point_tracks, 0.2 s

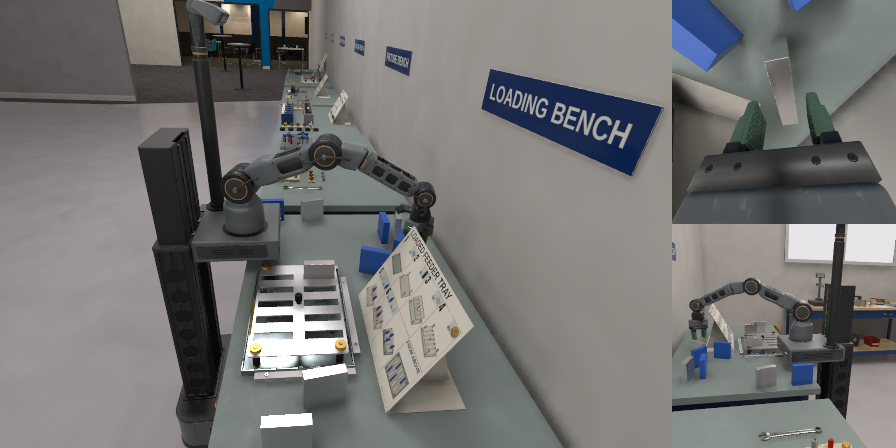R 274 73 1257, -5 88 47, 74 -29 61, 50. Base. Camera 779, 4 -88 -47
0: (419.9, 213.1, 1.200)
1: (408.1, 247.6, 1.235)
2: (420.6, 241.0, 1.278)
base: (0.000, 0.000, 0.000)

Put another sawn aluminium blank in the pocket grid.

0: (419.1, 217.7, 1.208)
1: (407.4, 251.8, 1.243)
2: (419.8, 245.1, 1.286)
